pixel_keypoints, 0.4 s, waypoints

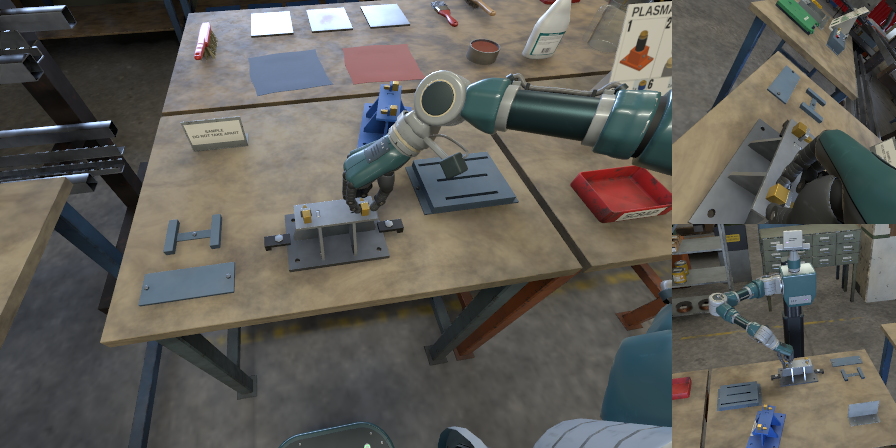R 53 -32 582, 1 58 81, -99 14 -9, 7, tips 15 30 125, 15 61 126, 6 44 74, -10 40 66, -21 39 59. Base. Head -10 54. Camera 556, 0 -59 -81

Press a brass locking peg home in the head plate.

R533399500534471500523474500t500503499i500496499m500500499r500500500l500500500 E500500
